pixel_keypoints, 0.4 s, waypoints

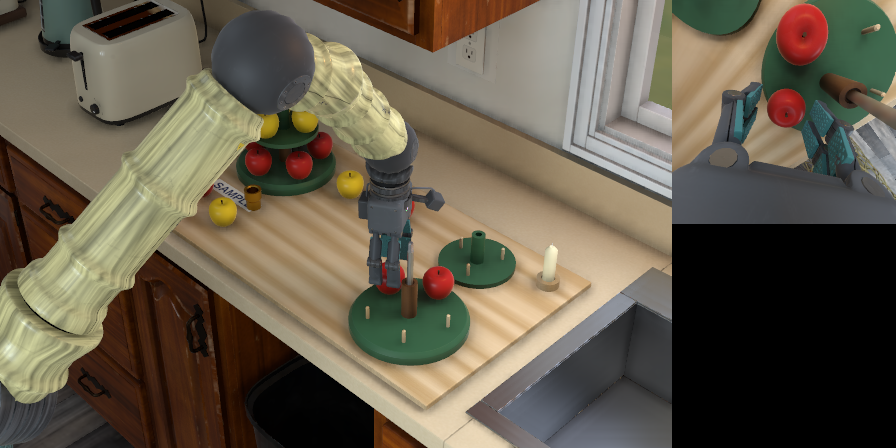R 90 65 1799, 3 81 59, -29 57 -77, 64. Camera 2112, -2 -81 -59

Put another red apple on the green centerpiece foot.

R549407521557474520555518519
